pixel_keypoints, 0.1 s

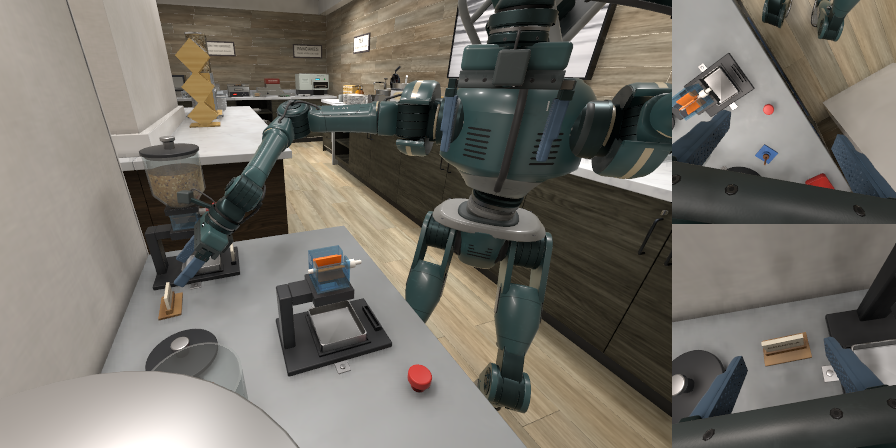R -328 94 643, -65 75 8, -39 -42 82, 84. L 215 -107 412, -1 90 44, 90 20 -40, 110. Base. Camera 461, 1 -90 -44

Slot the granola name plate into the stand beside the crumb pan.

R382503504346586504348547504 L677233501 B500500500
